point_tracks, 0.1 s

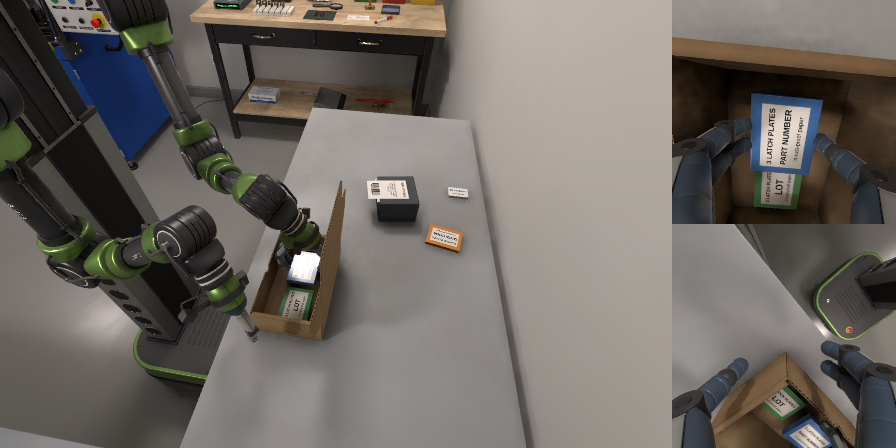R -201 199 709, 0 66 75, -71 -53 47, 79, tips 0 -48 145, 12 48 147, -12 47 147. L -78 103 855, 0 65 76, 98 14 -11, 64, tips 0 40 145, 12 -41 147, -12 -41 146. Base. Camera 753, 0 -66 -75
0: (223.6, 289.6, 0.619)
1: (251.9, 335.6, 0.686)
2: (224.6, 304.0, 0.732)
3: (0.000, -0.048, 0.145)
4: (0.012, 0.048, 0.147)
5: (-0.012, 0.047, 0.147)
10: (300.2, 234.1, 0.764)
11: (320.3, 266.7, 0.851)
12: (287.5, 261.6, 0.860)
13: (0.000, 0.040, 0.145)
14: (0.012, -0.041, 0.147)
15: (-0.012, -0.041, 0.146)
base: (0.000, 0.000, 0.000)

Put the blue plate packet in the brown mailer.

0: (223.5, 289.5, 0.619)
1: (251.9, 335.6, 0.686)
2: (224.5, 303.9, 0.732)
3: (0.000, -0.049, 0.145)
4: (0.012, 0.048, 0.146)
10: (300.8, 239.8, 0.782)
11: (317.8, 270.9, 0.869)
12: (291.3, 266.8, 0.877)
13: (0.000, 0.022, 0.142)
14: (0.012, -0.026, 0.145)
15: (-0.012, -0.025, 0.144)
